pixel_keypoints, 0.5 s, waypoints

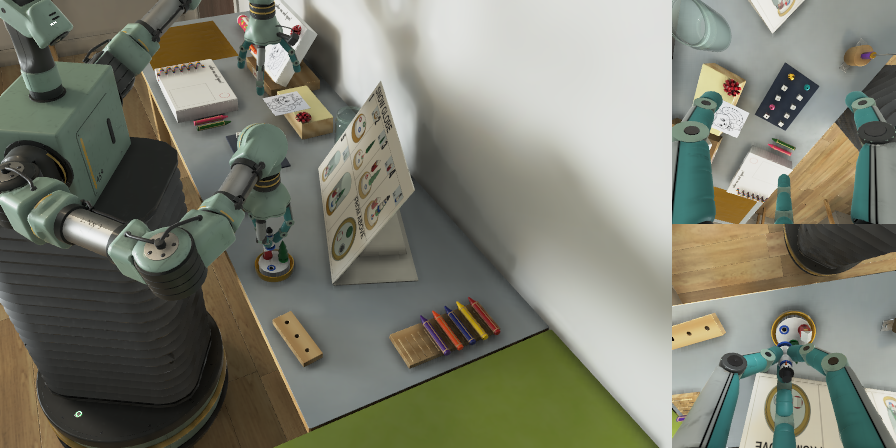R -139 30 1208, -2 73 69, 22 -67 71, 7, tips 0 -10 146, 11 7 146, -11 7 146. L -174 -376 1440, -3 74 68, -8 67 -73, 142, tips 0 82 147, 71 -41 147, -71 -41 147. Base. Camera 959, 3 -74 -68

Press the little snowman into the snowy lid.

R430491533433554535436544531t500516491i476488483m522487485 L427205499424299500435252500 B500500500
